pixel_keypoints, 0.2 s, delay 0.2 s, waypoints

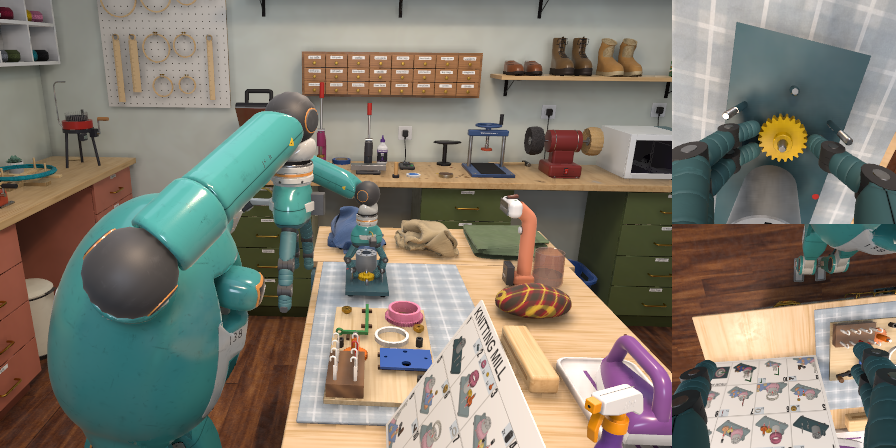R -62 81 804, -1 95 31, 9 -30 95, 126, tips 0 -75 146, 12 74 147, -12 74 147. L 87 141 1570, 0 96 28, -99 4 -13, 44, tips 0 31 145, 12 -30 147, -12 -30 146. Base. Camera 1540, 1 -95 -30

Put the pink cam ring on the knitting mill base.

R456463501 L529489483517550484541548485t500508500i500492500m500492500 B500500500
